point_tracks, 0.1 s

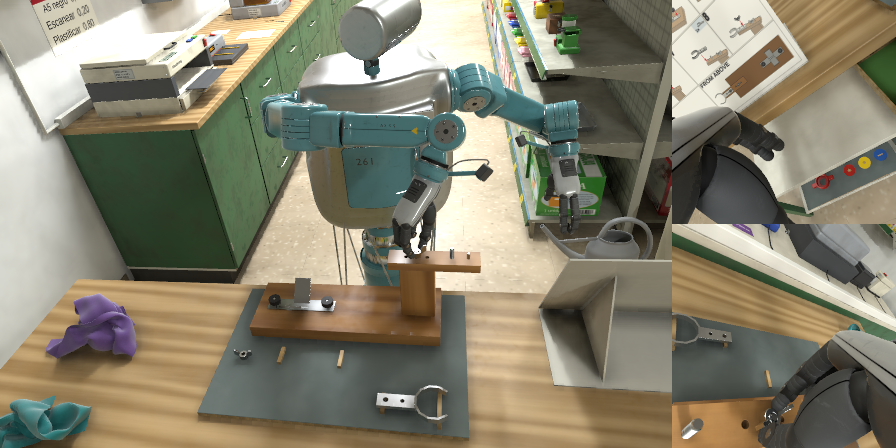R 152 47 947, 14 81 58, -79 44 -42, 6, tips 14 31 124, 16 60 125, 6 44 70. L 523 -28 1184, 12 73 68, -6 -68 73, 96, tips 15 12 123, 21 -106 124, 4 -106 125. Base. Camera 812, -13 -81 -58
0: (411.7, 194.6, 0.878)
1: (420.0, 244.6, 0.952)
2: (410.2, 250.8, 0.942)
3: (0.014, 0.031, 0.124)
4: (0.016, 0.060, 0.125)
5: (0.006, 0.044, 0.070)
10: (565.7, 171.0, 1.102)
11: (546.7, 195.8, 1.226)
12: (565.6, 228.1, 1.141)
13: (0.015, 0.012, 0.123)
14: (0.021, -0.106, 0.124)
15: (0.004, -0.106, 0.125)
base: (0.000, 0.000, 0.000)

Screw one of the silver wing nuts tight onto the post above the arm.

0: (412.1, 194.2, 0.879)
1: (421.2, 245.2, 0.950)
2: (408.9, 249.2, 0.946)
3: (0.015, 0.031, 0.124)
4: (0.015, 0.061, 0.125)
5: (0.006, 0.044, 0.071)
10: (565.6, 171.0, 1.103)
11: (546.6, 195.8, 1.227)
12: (565.5, 228.0, 1.142)
